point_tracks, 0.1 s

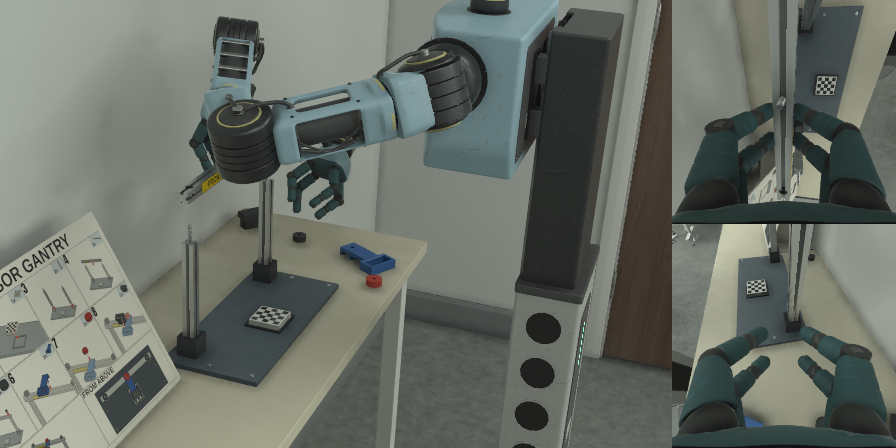R -57 -38 2067, -44 79 -43, -86 -24 44, 32, tips 19 -24 131, 19 24 131, -19 24 131, -19 -24 131. L -193 -99 1816, -15 89 42, 92 28 -26, 13, tips 19 14 129, 19 -15 130, -19 -15 130, -19 15 130. Base. Camera 924, 4 -92 -40
0: (332.7, 155.5, 2.119)
1: (316.9, 206.3, 2.056)
2: (294.0, 200.1, 2.079)
3: (0.019, -0.024, 0.131)
4: (0.019, 0.024, 0.131)
5: (-0.019, 0.024, 0.131)
6: (-0.019, -0.024, 0.131)
10: (228.4, 97.4, 1.766)
11: (229.5, 167.0, 1.812)
12: (211.9, 161.8, 1.821)
13: (0.019, 0.014, 0.129)
14: (0.019, -0.015, 0.130)
15: (-0.019, -0.015, 0.130)
16: (-0.019, 0.015, 0.130)
base: (0.000, 0.000, 0.000)

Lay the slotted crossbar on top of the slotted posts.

0: (332.8, 155.5, 2.119)
1: (317.0, 206.3, 2.056)
2: (293.9, 200.1, 2.079)
3: (0.019, -0.023, 0.131)
10: (227.6, 104.5, 1.727)
11: (228.6, 175.0, 1.773)
12: (217.7, 172.3, 1.779)
13: (0.019, -0.014, 0.112)
14: (0.019, 0.026, 0.099)
15: (-0.019, 0.027, 0.098)
16: (-0.019, -0.027, 0.098)
